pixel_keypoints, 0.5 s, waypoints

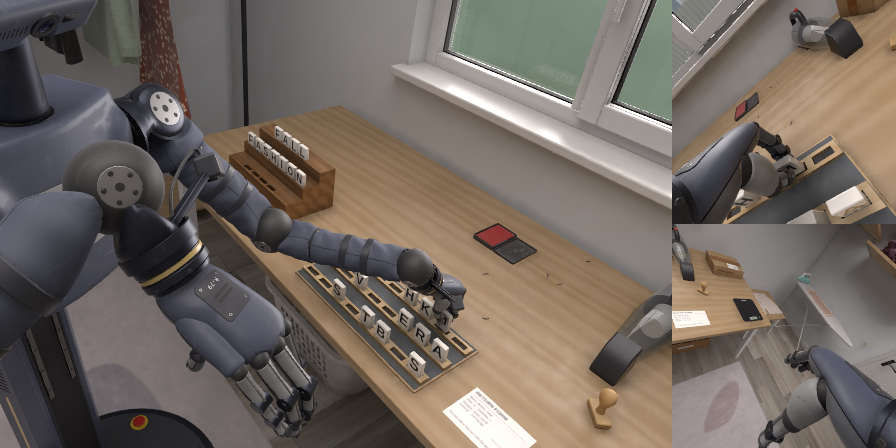R -83 151 508, -8 81 58, 93 27 -26, 96, tips 15 -12 123, 21 106 124, 4 106 125, -13 107 122, -28 104 102. L 242 208 1184, -1 79 61, -81 36 -47, 7, tips 15 -35 124, 24 -57 126, 6 -58 125, -10 -41 59, -21 -40 54. Base. Camera 1646, 8 -81 -58

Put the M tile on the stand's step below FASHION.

R410594500 L614540478603605480609599478t502486495i499507498m500505498r500498497l500499498 B500500500
